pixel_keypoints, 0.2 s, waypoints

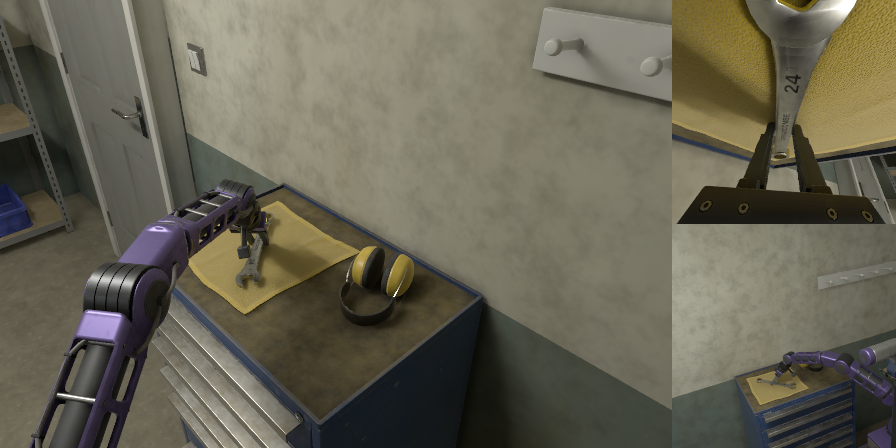R -185 40 1254, 6 37 93, -100 -2 7, 24. Camera 1698, -1 -84 -55

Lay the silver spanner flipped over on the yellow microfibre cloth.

R412497502426526502418525501
